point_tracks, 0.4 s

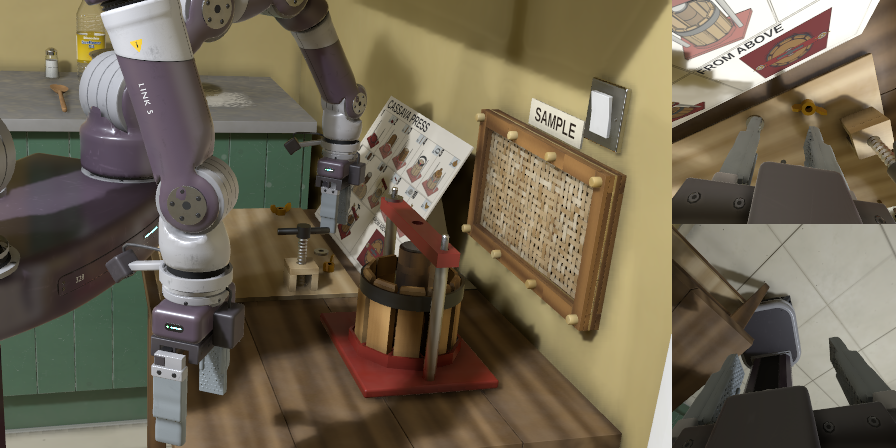R -145 183 915, -7 94 33, -26 30 -92, 94. L -3 -5 1644, -8 95 32, -35 27 -90, 48. Base. Camera 624, 7 -94 -33
0: (194.6, 295.0, 0.876)
1: (213.7, 378.2, 0.967)
2: (167.6, 432.5, 0.862)
10: (338.6, 156.3, 1.606)
11: (326.6, 225.3, 1.614)
12: (339.8, 215.3, 1.675)
base: (0.000, 0.000, 0.000)

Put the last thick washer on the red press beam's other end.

0: (194.7, 295.2, 0.875)
1: (213.7, 378.4, 0.967)
2: (167.5, 432.6, 0.862)
10: (326.4, 168.2, 1.659)
11: (317.1, 235.3, 1.668)
12: (327.0, 224.0, 1.730)
